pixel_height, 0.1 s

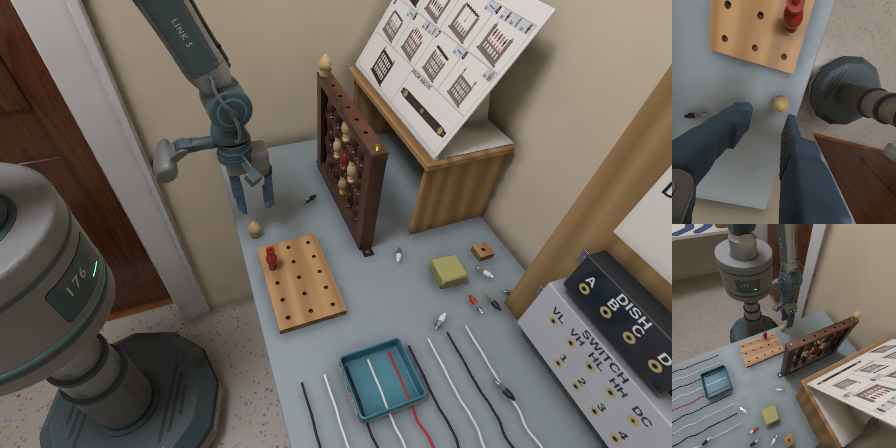R -175 597 588, 0 100 0, -95 0 -32, 40. Camera 690, 3 74 67, 100 -4 0

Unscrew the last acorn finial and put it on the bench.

R253181135500506500500
